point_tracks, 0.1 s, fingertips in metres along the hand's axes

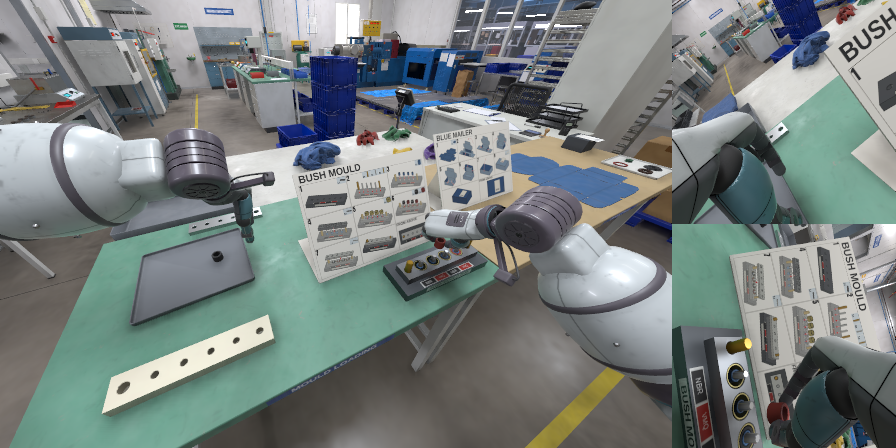R 281 43 599, 31 33 89, -83 -37 43, 8, tips 23 38 153, 23 78 154, 9 55 79. L -222 8 574, 0 77 64, 28 61 -74, 29, tips 21 -24 153, 22 -93 155, 9 -55 93. Base. Head 5 39. Camera 1375, 0 -77 -63
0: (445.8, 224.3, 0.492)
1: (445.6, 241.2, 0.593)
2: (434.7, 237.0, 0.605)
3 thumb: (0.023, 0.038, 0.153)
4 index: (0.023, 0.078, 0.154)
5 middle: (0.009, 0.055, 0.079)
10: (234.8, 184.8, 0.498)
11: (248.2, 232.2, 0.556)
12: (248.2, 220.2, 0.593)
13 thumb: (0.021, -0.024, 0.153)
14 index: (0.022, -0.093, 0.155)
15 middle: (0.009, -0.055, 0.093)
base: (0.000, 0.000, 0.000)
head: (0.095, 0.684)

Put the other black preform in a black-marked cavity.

0: (441.9, 233.6, 0.489)
1: (441.0, 246.4, 0.592)
2: (433.3, 243.4, 0.601)
3 thumb: (0.024, 0.048, 0.150)
4 index: (0.025, 0.068, 0.152)
10: (219.8, 194.6, 0.524)
11: (234.5, 238.7, 0.583)
12: (234.5, 227.0, 0.619)
15 middle: (0.009, -0.054, 0.093)
